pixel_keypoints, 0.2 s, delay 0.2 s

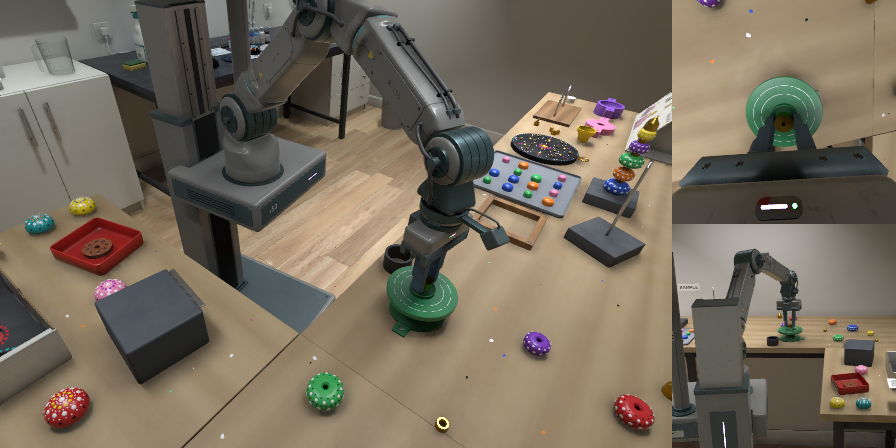R 147 91 643, -6 80 59, -75 36 -56, 27. Camera 525, 6 -80 -60

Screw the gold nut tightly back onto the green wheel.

R603494503597569508577592497
